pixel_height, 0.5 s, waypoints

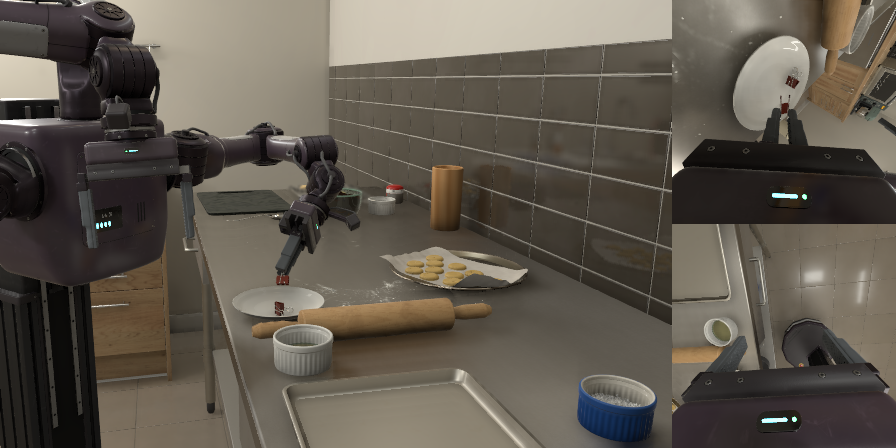R -250 195 803, 10 99 -13, -96 6 -27, 110. L -95 342 1154, -36 67 -65, -9 -72 -69, 11. Camera 414, 0 22 98, 100 -1 0

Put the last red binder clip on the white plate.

R141233220 L283282041500500500489
